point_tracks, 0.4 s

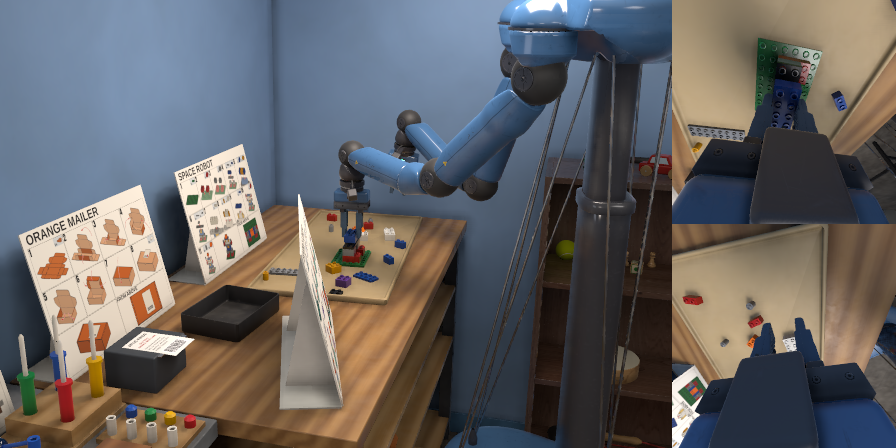R 199 -109 2393, -11 91 39, 97 18 -14, 30. L 44 24 2110, 0 96 28, 98 6 -19, 30. Base. Camera 706, 0 -96 -28
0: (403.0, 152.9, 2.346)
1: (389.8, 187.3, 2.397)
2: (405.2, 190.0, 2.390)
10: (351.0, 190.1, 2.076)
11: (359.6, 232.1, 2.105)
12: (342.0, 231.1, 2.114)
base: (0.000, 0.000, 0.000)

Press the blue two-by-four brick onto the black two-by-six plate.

0: (403.1, 152.9, 2.346)
1: (389.9, 187.3, 2.397)
2: (405.2, 190.0, 2.390)
10: (350.7, 190.8, 2.077)
11: (353.9, 232.6, 2.109)
12: (346.9, 232.2, 2.112)
